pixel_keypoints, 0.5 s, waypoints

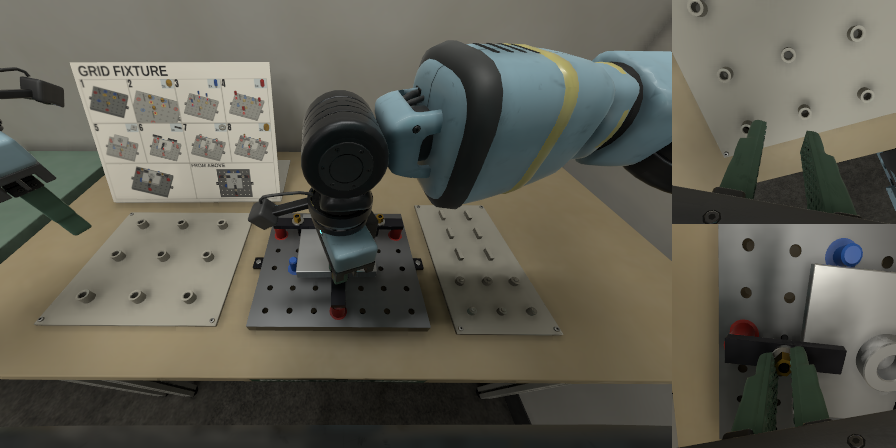R 3 72 348, -1 67 74, -33 -70 63, 12. L -365 -7 307, 0 67 74, 86 37 -34, 29. Base. Head 0 48. Camera 383, 0 -67 -74

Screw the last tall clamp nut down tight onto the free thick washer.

R504488503498575517507562487 L133365500 B500500500 E499500
